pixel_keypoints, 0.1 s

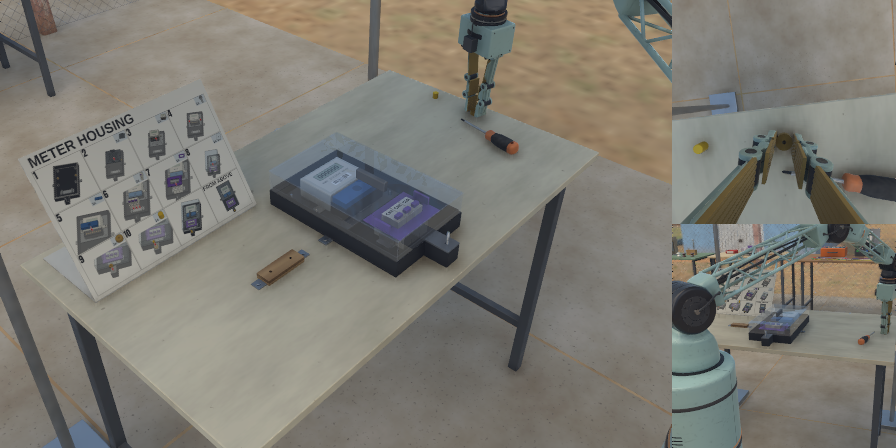R 378 -321 1906, 0 78 62, 54 52 -66, 26. Camera 966, 0 -78 -62

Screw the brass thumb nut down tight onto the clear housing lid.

R645255497636314492641318501
